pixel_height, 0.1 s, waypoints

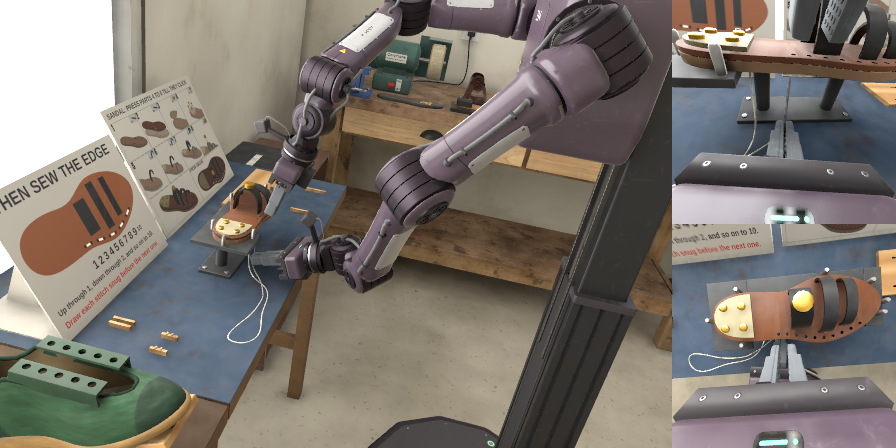R -59 502 1055, -30 95 6, 21 0 98, 10. L -79 623 1050, -88 34 32, 34 0 94, 1. Base. Camera 646, 6 44 89, 99 -14 0

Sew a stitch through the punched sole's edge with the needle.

R264209138499500499500 L257256025500500499499 B500500500
